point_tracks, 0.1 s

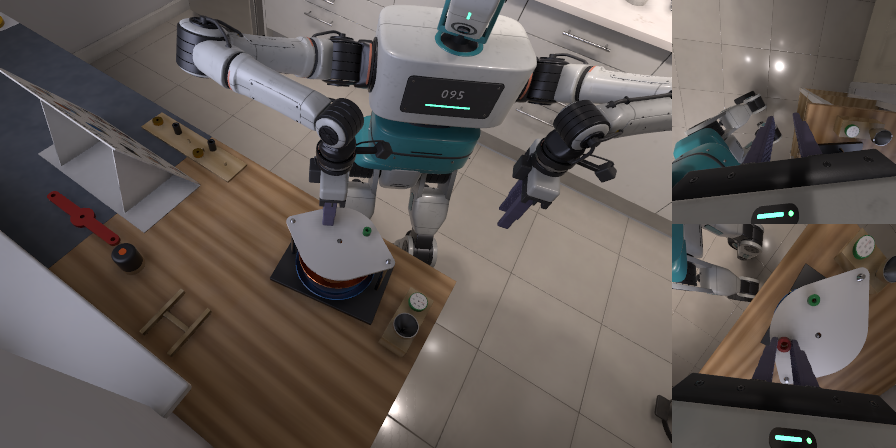R -16 -22 815, -8 53 84, -2 85 -53, 24. L 370 -20 822, -8 53 84, -32 79 -53, 34. Base. Camera 1647, 8 -53 -84
0: (331.9, 177.8, 0.714)
1: (327.9, 204.6, 0.827)
2: (327.3, 221.4, 0.804)
10: (534.1, 178.9, 0.721)
11: (503.9, 223.5, 0.808)
12: (505.9, 204.3, 0.836)
base: (0.000, 0.000, 0.000)

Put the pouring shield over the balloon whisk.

0: (331.0, 184.5, 0.732)
1: (327.1, 214.4, 0.839)
2: (326.8, 222.0, 0.828)
10: (534.1, 178.9, 0.721)
11: (504.0, 223.5, 0.808)
12: (506.0, 204.3, 0.837)
